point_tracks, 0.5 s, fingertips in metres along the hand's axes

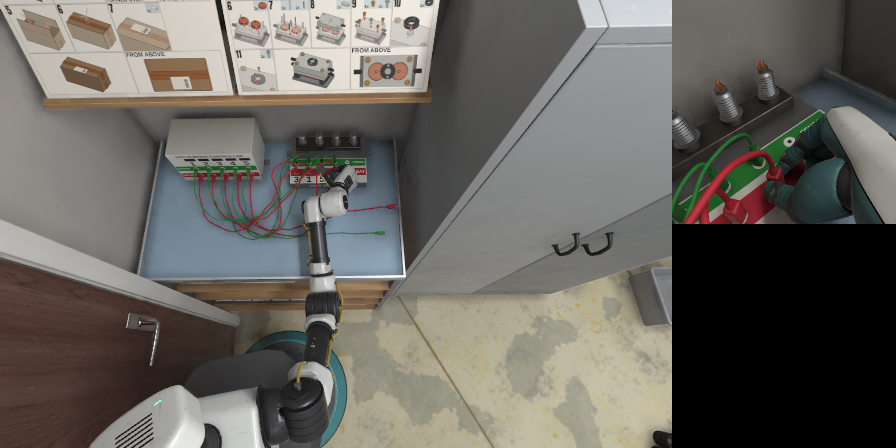R -2 -185 1274, -39 -28 88, 81 -56 19, 0, tips 18 38 124, 16 59 126, 7 45 63, -10 44 56, -22 42 51. Base. Camera 2094, -1 -34 -94
0: (349.0, 175.5, 1.169)
1: (332.0, 171.3, 1.272)
2: (336.6, 168.3, 1.276)
3 thumb: (0.018, 0.038, 0.124)
4 index: (0.016, 0.059, 0.126)
5 middle: (0.007, 0.045, 0.063)
6 ring: (-0.010, 0.044, 0.056)
7 little: (-0.022, 0.042, 0.051)
base: (0.000, 0.000, 0.000)

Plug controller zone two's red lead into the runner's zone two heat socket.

0: (348.9, 176.4, 1.175)
1: (331.9, 172.3, 1.279)
2: (336.5, 169.3, 1.282)
3 thumb: (0.018, 0.046, 0.121)
4 index: (0.017, 0.051, 0.123)
6 ring: (-0.011, 0.044, 0.055)
7 little: (-0.021, 0.042, 0.051)
